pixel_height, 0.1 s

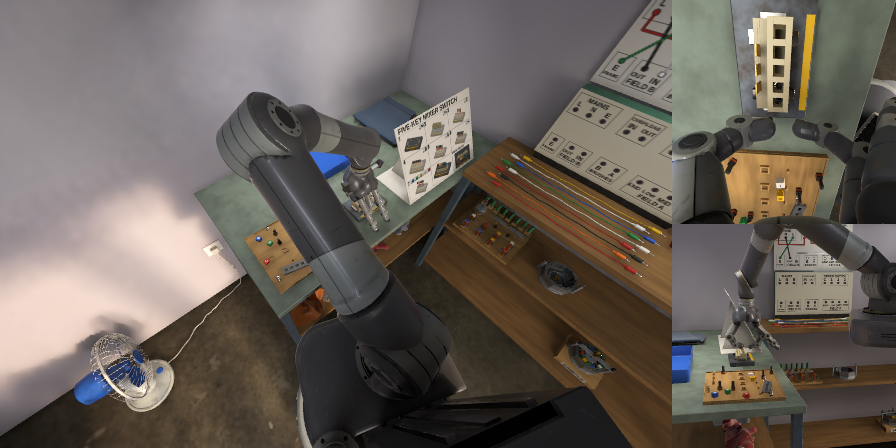R 81 757 609, 4 100 5, 62 2 -78, 18, tips 0 -21 158, 30 116 164, 0 19 160, -30 124 158. Camera 830, 0 82 57, 100 0 0

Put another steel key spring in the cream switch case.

R349211070498501500501t500500500i500510491m500500500r500500500
